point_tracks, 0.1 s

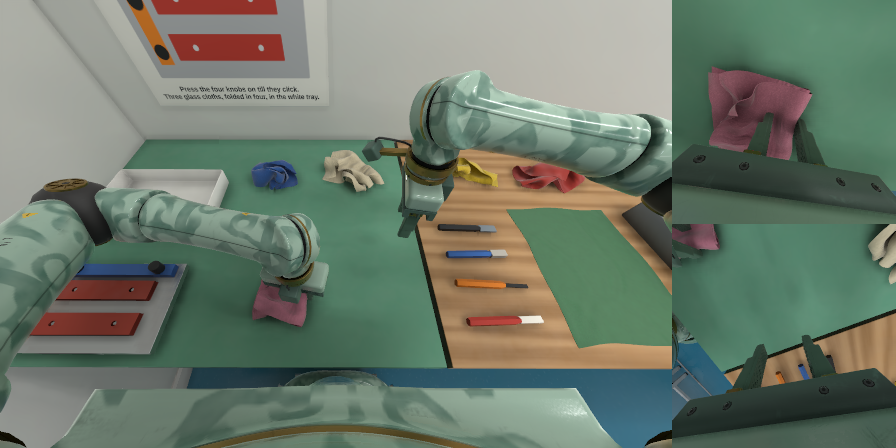R 133 -9 434, -1 58 82, 17 -80 57, 50. L -75 146 481, -3 57 82, 98 18 -9, 30. Base. Head 0 55. Camera 1292, 0 -57 -82
0: (424.2, 170.7, 0.336)
1: (403.4, 233.1, 0.414)
2: (403.3, 204.7, 0.454)
10: (293.5, 268.2, 0.383)
11: (311.7, 293.5, 0.479)
12: (289.0, 288.7, 0.483)
base: (0.000, 0.000, 0.000)
head: (-0.001, 0.960)

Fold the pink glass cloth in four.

0: (424.0, 170.9, 0.337)
1: (403.2, 233.2, 0.415)
2: (403.2, 204.8, 0.454)
10: (293.3, 268.6, 0.385)
11: (311.0, 293.5, 0.481)
12: (289.2, 288.9, 0.485)
head: (-0.004, 0.961)
